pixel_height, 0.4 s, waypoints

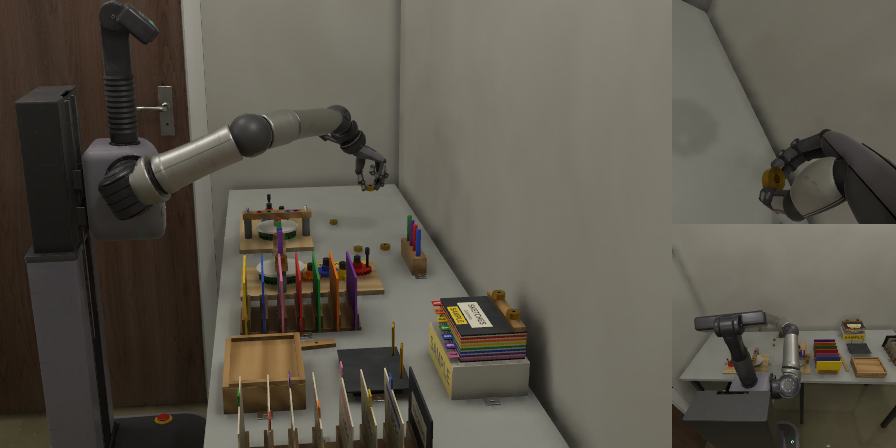R 80 519 1947, 0 100 0, 91 0 42, 19, tips 13 23 104, 20 54 105, 6 54 105, -8 36 47. Base. Camera 655, 0 30 95, 100 1 0

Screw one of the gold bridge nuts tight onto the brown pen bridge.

R319188132500458500485t501508498i500497499m500496499r500500501 B500500500
